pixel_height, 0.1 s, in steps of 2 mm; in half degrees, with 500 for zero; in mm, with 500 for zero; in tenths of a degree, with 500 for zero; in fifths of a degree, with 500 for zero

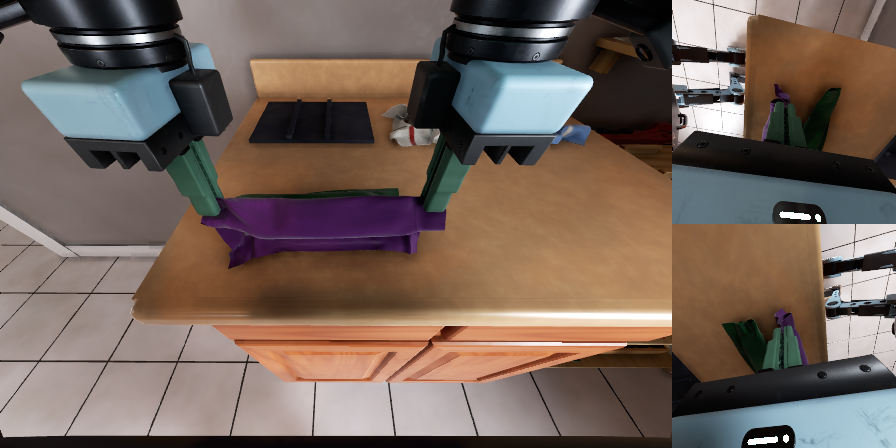R 102 155 175, 0 100 -1, -2 -1 -100, 2. L -132 158 172, -3 100 -2, 3 2 100, 3. Base. Head 0 49. Camera 1158, 0 75 66, 100 0 0

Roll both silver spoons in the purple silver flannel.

R429196497500500500498 L214199496500500500498 B500500500 E501500
